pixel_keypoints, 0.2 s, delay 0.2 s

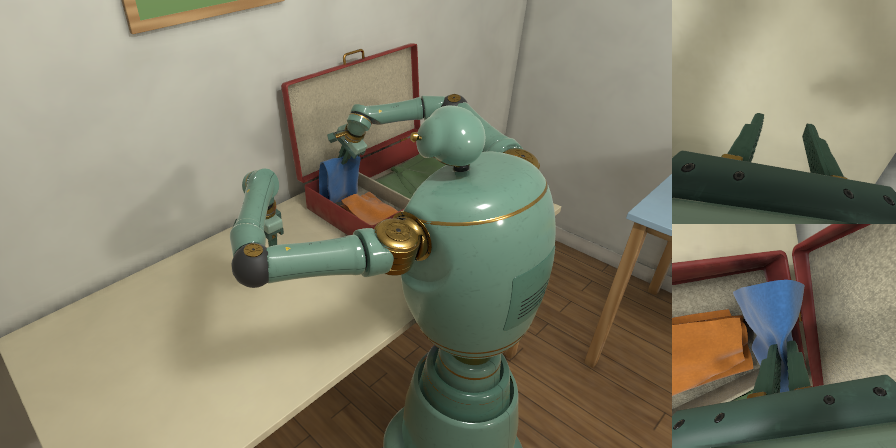R 24 -229 1788, -27 53 81, -60 -74 29, 10. L -190 68 1410, 0 80 60, -63 -47 62, 50. Base. Camera 1037, -4 -82 -57

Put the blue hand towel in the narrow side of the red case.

R525382491515418493512412491 L427483500424526500438544500 B500500500
